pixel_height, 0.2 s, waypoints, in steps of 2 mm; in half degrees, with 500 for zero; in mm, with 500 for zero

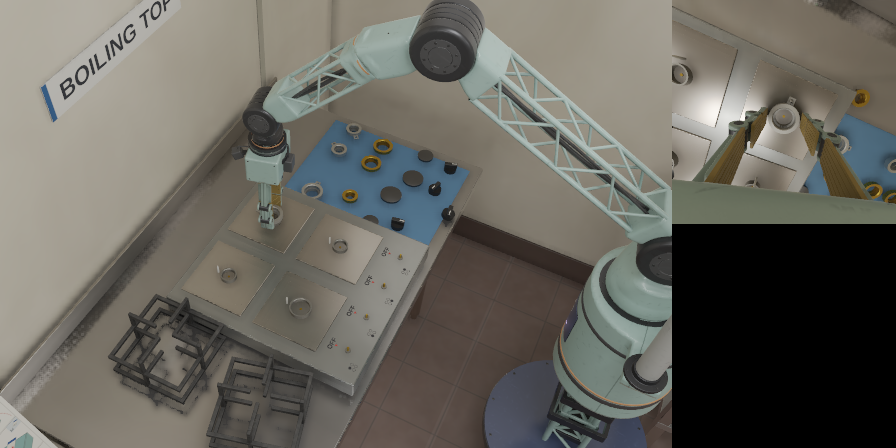R -119 1456 1226, 0 100 0, 20 0 98, 67. Camera 2376, 3 78 63, 100 -3 0

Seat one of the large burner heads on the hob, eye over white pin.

R270209460500500500505
